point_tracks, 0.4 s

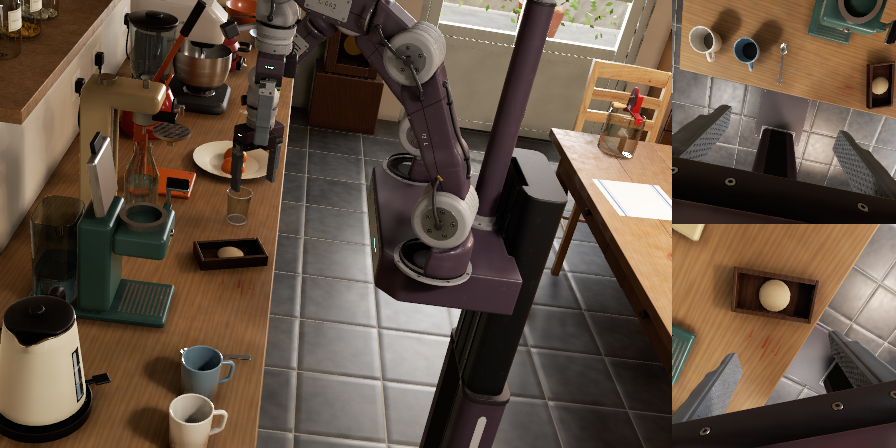R -194 -101 1949, -15 86 49, 72 -24 65, 94. L -132 -181 1511, -16 85 49, -1 -50 87, 110. Camera 1148, 16 -85 -49
0: (258.0, 133.3, 1.890)
1: (233.1, 185.1, 1.912)
2: (271.2, 174.9, 1.986)
10: (270.4, 60.6, 1.451)
11: (264.8, 109.7, 1.567)
12: (260.0, 138.2, 1.454)

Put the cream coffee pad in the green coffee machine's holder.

0: (245.6, 167.9, 1.948)
1: (219.0, 214.8, 1.979)
2: (260.8, 209.1, 2.035)
10: (270.5, 60.7, 1.451)
11: (264.9, 109.7, 1.567)
12: (260.0, 138.2, 1.454)
